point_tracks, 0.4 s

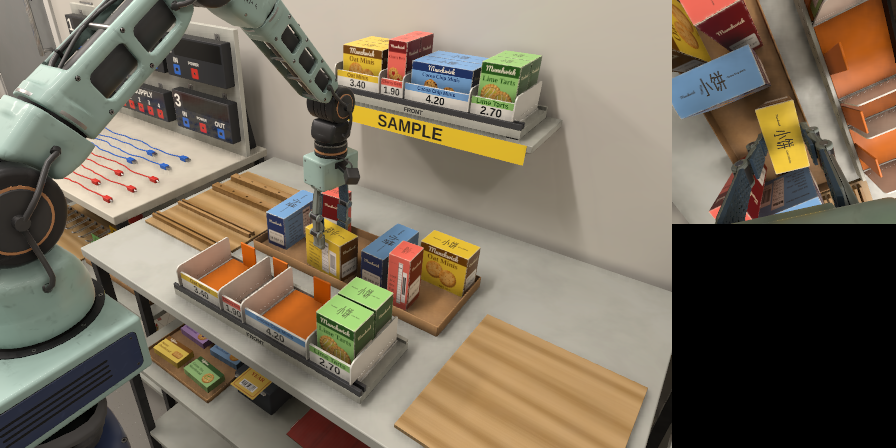R -11 18 1059, 0 85 52, -72 36 -60, 54. Base. Camera 665, -1 -85 -52
0: (329.9, 180.5, 0.996)
1: (342.4, 225.2, 1.081)
2: (317.0, 238.2, 1.036)
base: (0.000, 0.000, 0.000)

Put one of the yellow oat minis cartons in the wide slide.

0: (329.8, 169.4, 0.984)
1: (342.4, 215.8, 1.067)
2: (316.7, 227.9, 1.025)
